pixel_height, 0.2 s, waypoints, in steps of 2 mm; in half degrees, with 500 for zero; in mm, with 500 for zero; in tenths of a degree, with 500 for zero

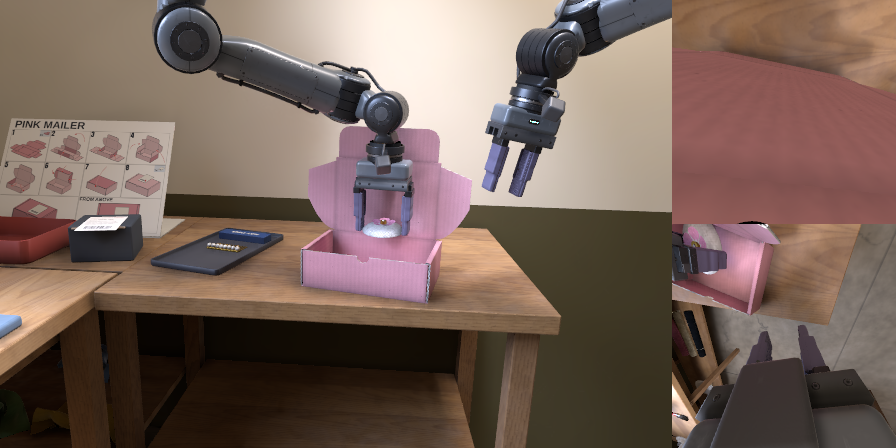R 275 129 819, -20 98 6, 96 18 21, 40. L 93 227 930, 2 100 7, 95 0 -31, 76. Base. Camera 1130, 1 24 97, 100 -2 0

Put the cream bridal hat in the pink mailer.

R502184501500500500500 L389225452501500499499 B500500500
